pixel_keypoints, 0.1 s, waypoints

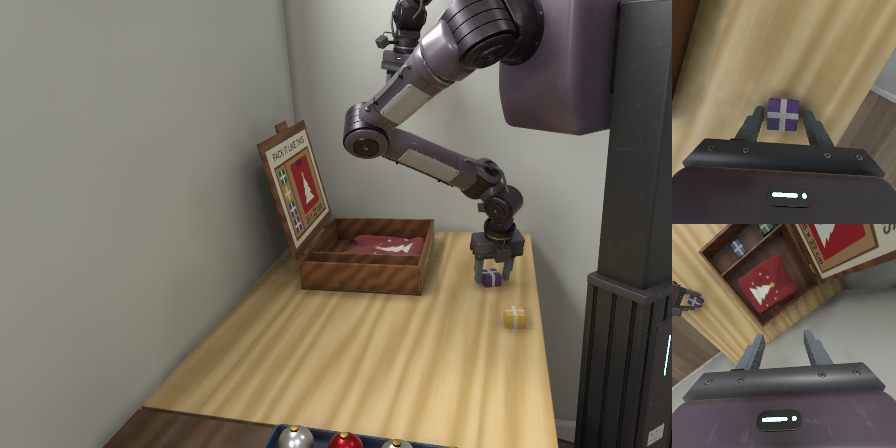R 165 -327 1434, -10 92 37, -70 -33 64, 56. L 375 125 1307, 5 81 58, 99 -9 5, 58. Base. Camera 604, -8 -94 -33

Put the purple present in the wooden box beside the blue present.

R568244500 L660518502669575502638580502 B500500500
